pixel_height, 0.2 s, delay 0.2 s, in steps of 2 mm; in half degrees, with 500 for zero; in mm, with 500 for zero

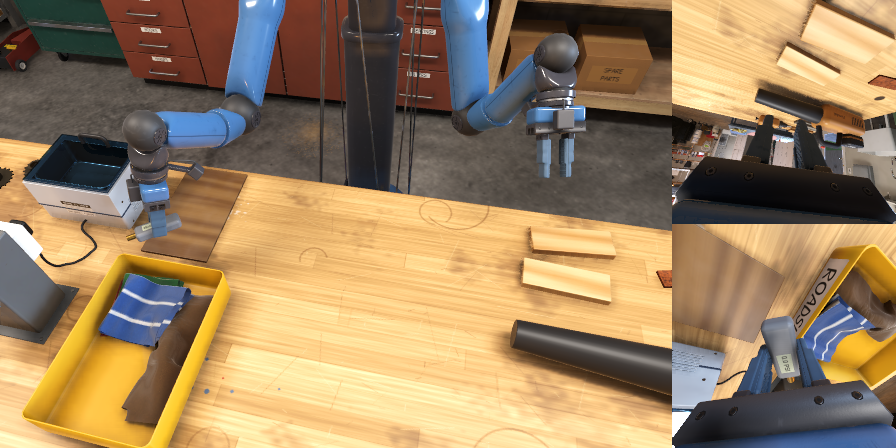R -413 778 634, -17 96 -22, 43 -13 -89, 35. L 401 685 665, 1 71 -71, 100 0 2, 30. Camera 1799, -3 78 62, 100 4 0

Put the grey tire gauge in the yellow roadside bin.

R149238510505466505496 L554171557
